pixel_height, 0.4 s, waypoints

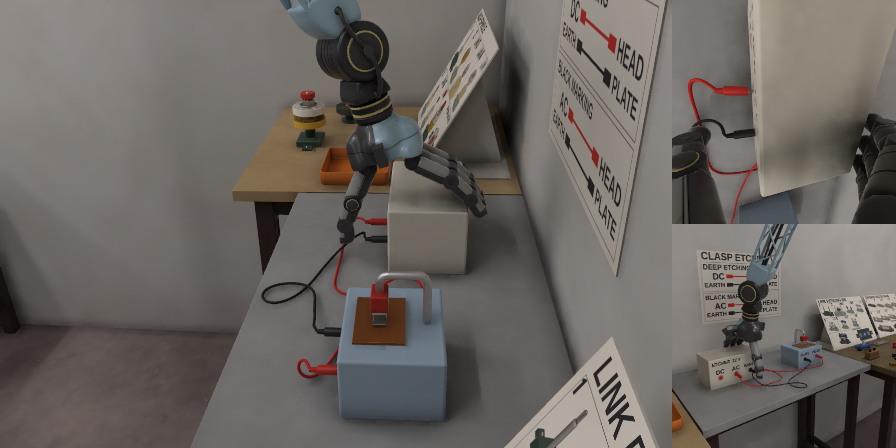R 95 473 908, 30 95 -4, 95 -30 -13, 152, tips 0 -107 166, 30 106 168, 0 107 167, -30 107 167. Camera 547, -2 46 89, 100 5 0

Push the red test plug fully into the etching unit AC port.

R410198106500500500500t500495497i500504498m500503498r500501498
